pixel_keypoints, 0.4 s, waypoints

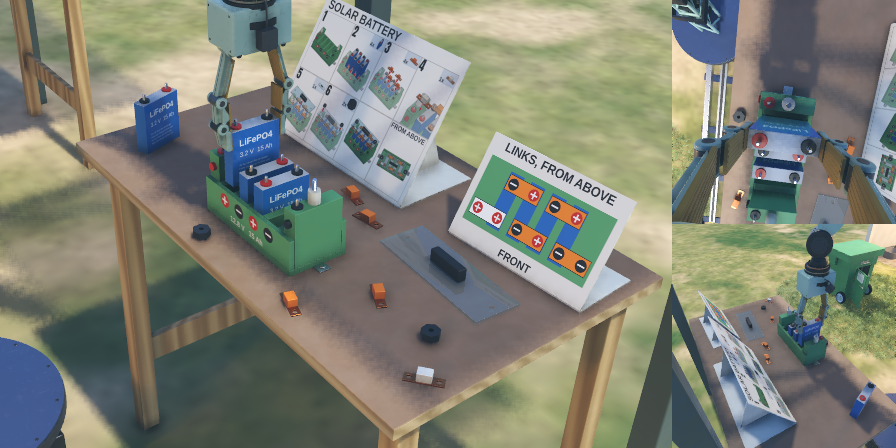R -149 -169 1716, -3 83 55, 79 -32 53, 99. Base. Camera 1787, 3 -83 -55

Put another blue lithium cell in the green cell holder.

R414275506389380507441356504 B500500500
